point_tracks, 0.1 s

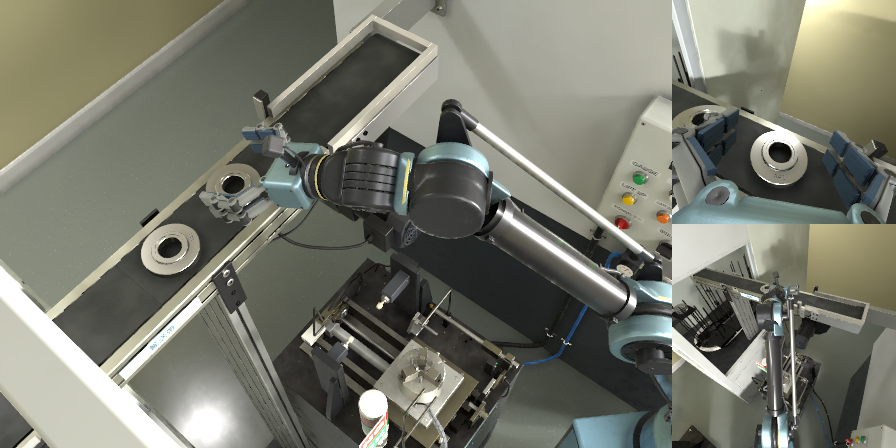R -163 -81 977, -84 -9 54, 39 -78 48, 120. Camera 2218, -8 -54 -84
0: (291.5, 174.1, 0.913)
1: (206.2, 205.1, 0.944)
2: (249.5, 137.2, 1.011)

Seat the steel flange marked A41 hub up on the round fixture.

0: (288.6, 176.2, 0.925)
1: (205.8, 208.6, 0.958)
2: (248.5, 141.6, 1.026)
